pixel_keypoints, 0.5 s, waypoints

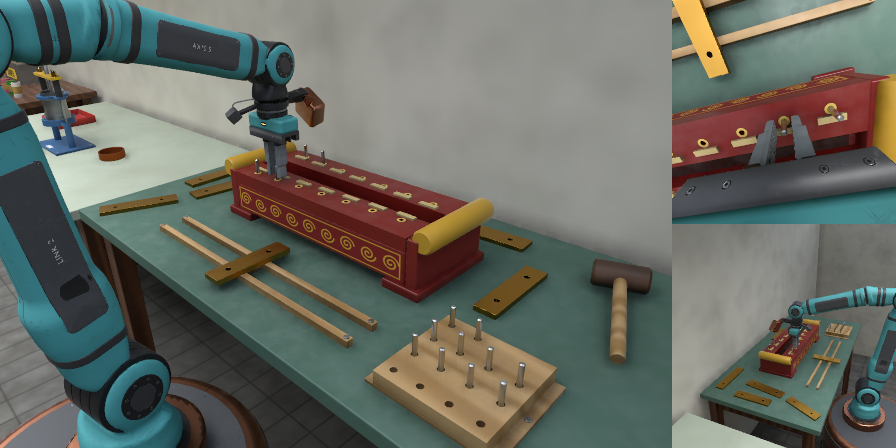R -128 -116 1139, 3 90 44, -69 -30 66, 22. Camera 1280, -3 -90 -43

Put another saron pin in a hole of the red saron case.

R441297439
